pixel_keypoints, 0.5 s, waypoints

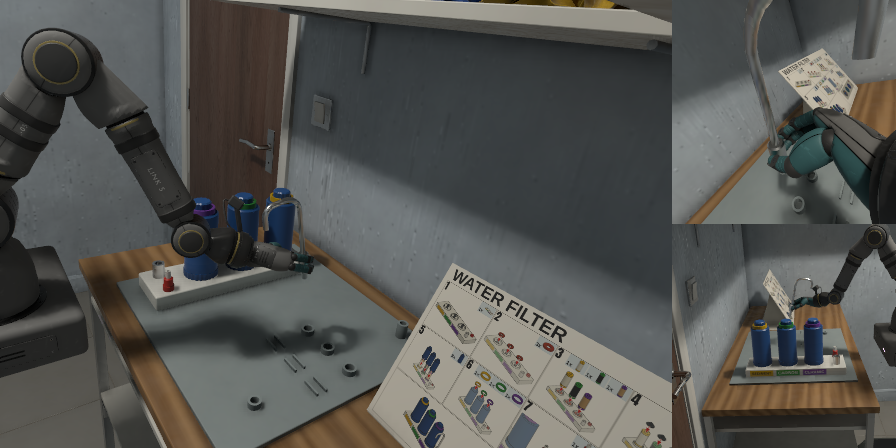R -66 69 880, 49 14 86, 79 33 -51, 15, tips 13 26 104, 20 53 105, 5 54 105. Base. Camera 608, 12 -91 -39

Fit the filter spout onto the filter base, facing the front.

R333489573392517507393524507t502522491i498490496m500488495 B500500500
